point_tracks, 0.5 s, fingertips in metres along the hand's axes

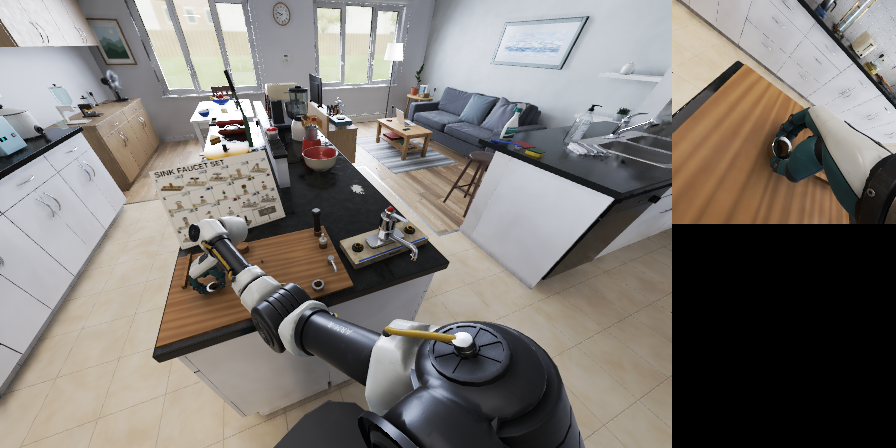R -386 197 704, 0 78 63, -96 18 -23, 30, tips 16 23 124, 24 68 125, 6 68 125, -10 43 56, -22 42 51. Base. Head -42 38. Camera 624, 0 -78 -63
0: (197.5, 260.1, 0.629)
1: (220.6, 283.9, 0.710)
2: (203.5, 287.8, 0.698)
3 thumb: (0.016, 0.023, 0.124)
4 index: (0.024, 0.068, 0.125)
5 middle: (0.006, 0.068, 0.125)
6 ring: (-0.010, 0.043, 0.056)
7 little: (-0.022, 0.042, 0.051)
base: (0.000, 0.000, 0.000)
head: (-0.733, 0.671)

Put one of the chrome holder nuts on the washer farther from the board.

0: (200.1, 238.8, 0.593)
1: (221.0, 268.4, 0.668)
2: (209.3, 268.3, 0.668)
3 thumb: (0.018, 0.049, 0.116)
4 index: (0.022, 0.055, 0.121)
5 middle: (0.006, 0.056, 0.121)
6 ring: (-0.011, 0.043, 0.056)
7 little: (-0.021, 0.041, 0.051)
